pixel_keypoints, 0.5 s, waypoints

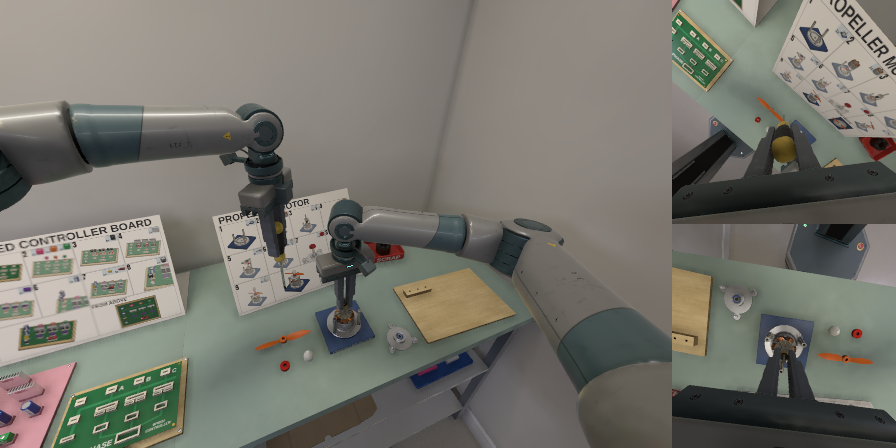R 22 206 690, 0 82 57, -93 21 -30, 14. L -132 50 594, 0 82 57, 27 -55 79, 29. Base. Camera 667, 0 -82 -57

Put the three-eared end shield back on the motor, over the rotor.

R509575517516619520498627513 L433462500445524494437539507 B500500500
